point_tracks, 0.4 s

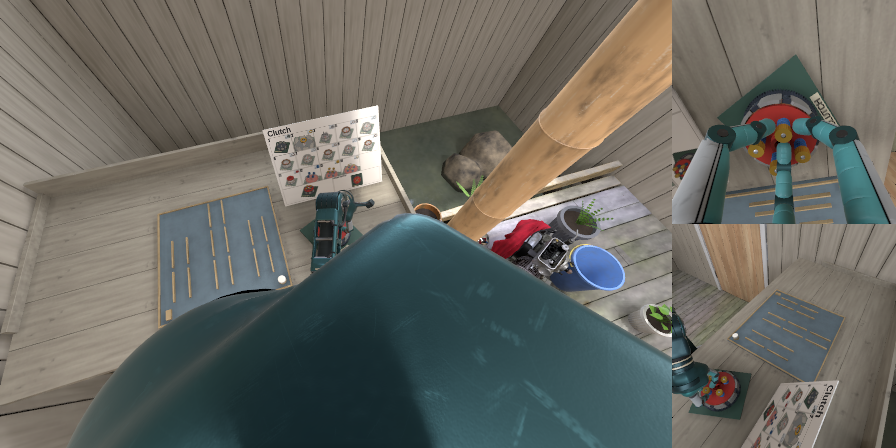R 16 -1 888, 0 46 89, -42 81 -41, 25, tips 0 -21 152, 18 10 152, -18 10 152. Base. Head -53 63. Camera 885, 0 -46 -89
0: (340.0, 205.0, 0.781)
1: (342.1, 217.6, 0.898)
2: (336.8, 228.1, 0.879)
3: (0.000, -0.021, 0.152)
4: (0.018, 0.010, 0.152)
5: (-0.018, 0.010, 0.152)
base: (0.000, 0.000, 0.000)
head: (-0.918, 1.097)

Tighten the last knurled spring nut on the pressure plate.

0: (340.1, 205.0, 0.781)
1: (341.8, 218.4, 0.896)
2: (337.3, 227.3, 0.880)
3: (0.000, -0.018, 0.152)
4: (0.014, 0.009, 0.152)
5: (-0.015, 0.009, 0.152)
head: (-0.916, 1.097)
